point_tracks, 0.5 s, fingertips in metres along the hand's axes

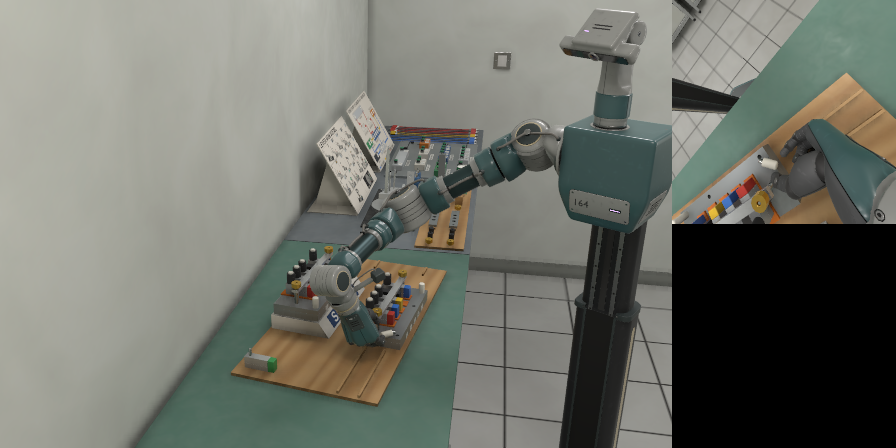R 103 253 1712, 38 19 90, 26 92 -30, 14, tips 15 27 125, 15 67 125, 7 43 74, -10 40 66, -22 39 59. Base. Camera 959, -1 -93 -38
0: (360.5, 325.4, 1.604)
1: (376.2, 321.7, 1.717)
2: (380.1, 335.2, 1.707)
3 thumb: (0.015, 0.027, 0.125)
4 index: (0.015, 0.067, 0.125)
5 middle: (0.007, 0.043, 0.074)
6 ring: (-0.010, 0.040, 0.066)
7 little: (-0.022, 0.039, 0.059)
base: (0.000, 0.000, 0.000)

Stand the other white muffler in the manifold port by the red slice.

0: (362.1, 328.8, 1.617)
1: (377.6, 324.9, 1.730)
2: (381.5, 338.4, 1.720)
3 thumb: (0.014, 0.026, 0.124)
4 index: (0.016, 0.068, 0.125)
5 middle: (0.006, 0.043, 0.075)
7 little: (-0.021, 0.039, 0.059)
